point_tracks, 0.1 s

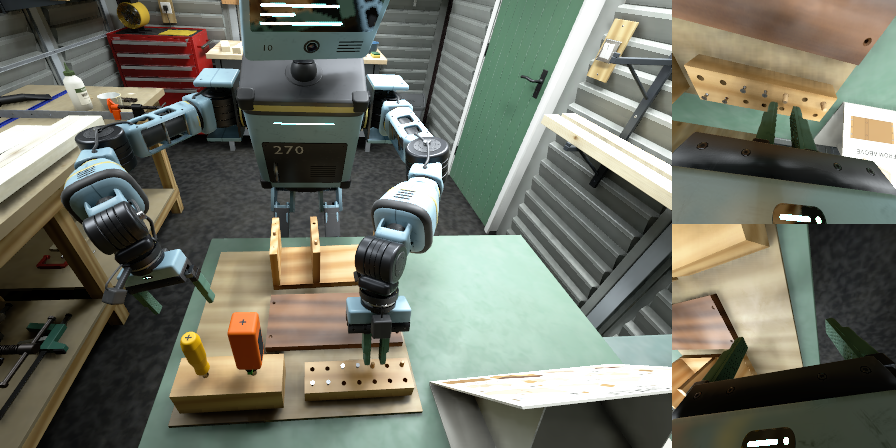R -320 162 663, 22 75 62, -97 22 8, 110. L 74 256 613, -1 94 33, 100 -1 7, 19. Base. Camera 1461, 4 -78 -63
0: (147.4, 261.9, 0.588)
1: (210.7, 294.3, 0.657)
2: (152.6, 306.7, 0.668)
10: (377.1, 302.1, 0.574)
11: (383.6, 355.3, 0.614)
12: (363.5, 356.2, 0.612)
base: (0.000, 0.000, 0.000)

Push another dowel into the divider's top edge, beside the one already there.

0: (147.4, 262.0, 0.588)
1: (210.7, 294.4, 0.657)
2: (152.7, 306.8, 0.668)
10: (376.8, 303.4, 0.575)
11: (383.3, 356.4, 0.616)
12: (363.2, 357.2, 0.613)
